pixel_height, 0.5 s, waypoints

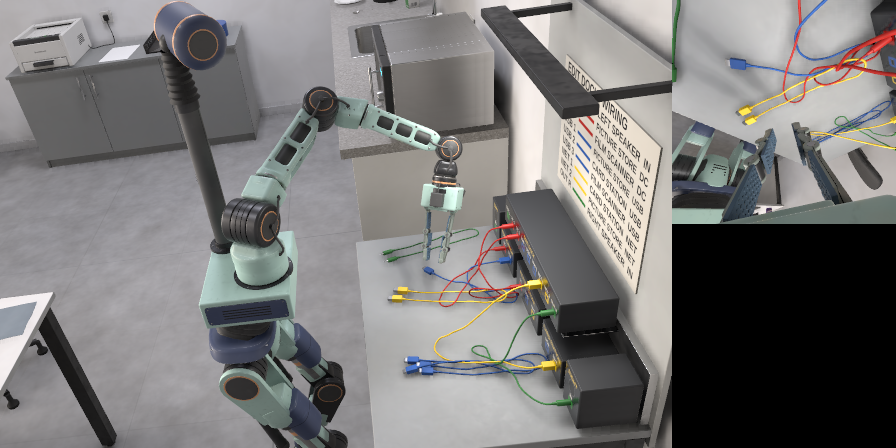R 128 1021 1332, -23 87 -44, 89 0 -46, 31. Base. Camera 1160, -8 55 83, 99 13 0

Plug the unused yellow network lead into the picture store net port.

R418266109498575503500 B500500500
